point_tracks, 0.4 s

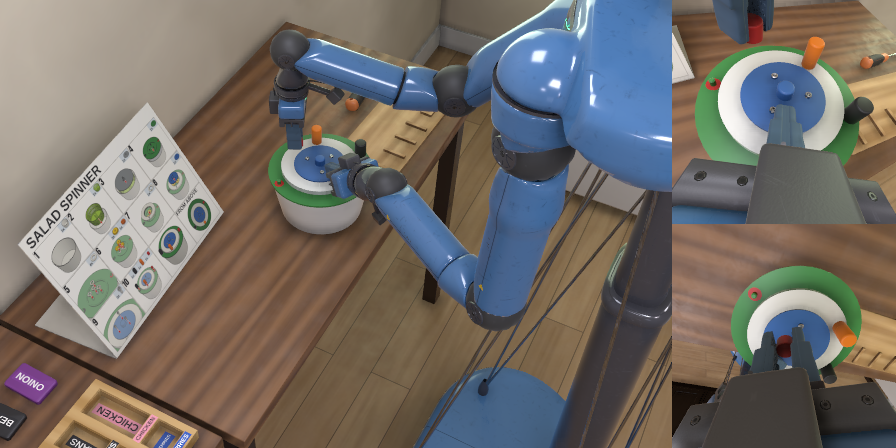R -84 -174 1847, 1 67 74, 5 -74 67, 19. L -8 -111 1870, -46 -20 87, 85 -39 36, 0. Base. Camera 1458, 0 -67 -74
0: (291.5, 92.3, 1.758)
1: (293.4, 144.5, 1.834)
2: (294.8, 131.6, 1.860)
10: (359.0, 178.4, 1.766)
11: (335.3, 167.6, 1.874)
12: (327.1, 171.1, 1.867)
base: (0.000, 0.000, 0.000)

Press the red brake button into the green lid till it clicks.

0: (271.4, 122.6, 1.769)
1: (275.4, 169.8, 1.851)
2: (273.3, 163.1, 1.865)
10: (358.6, 180.5, 1.771)
11: (335.5, 170.6, 1.879)
12: (327.1, 174.2, 1.872)
